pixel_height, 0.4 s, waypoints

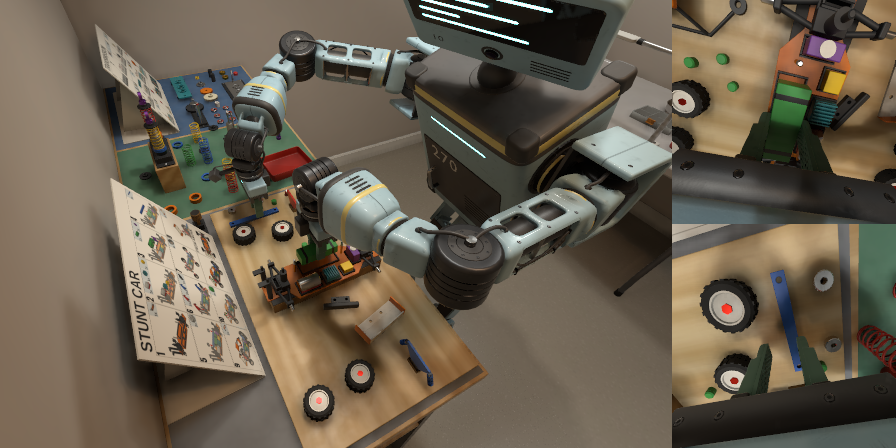R -193 686 691, 1 100 0, -47 0 88, 32. L -20 637 514, 0 100 0, 47 0 -88, 33. Base. Camera 742, 3 73 68, 100 -4 0

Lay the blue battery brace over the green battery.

R252206052500500501500 L316251091500500501467 B500500500
